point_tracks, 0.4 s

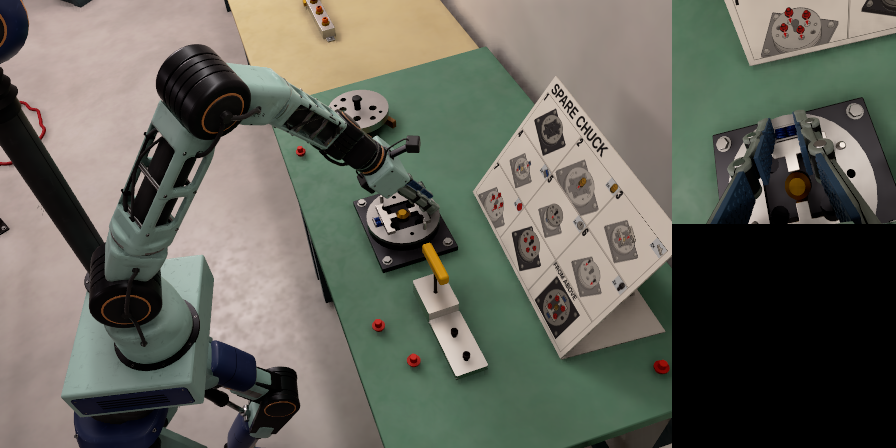R 183 -49 1291, 64 38 67, 27 70 -66, 24. Base. Camera 1015, -12 -66 -75
0: (390.9, 173.6, 1.211)
1: (421.1, 191.7, 1.306)
2: (429.1, 206.4, 1.277)
base: (0.000, 0.000, 0.000)

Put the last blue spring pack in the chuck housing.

0: (391.0, 174.0, 1.211)
1: (420.4, 190.7, 1.309)
2: (430.0, 208.4, 1.274)
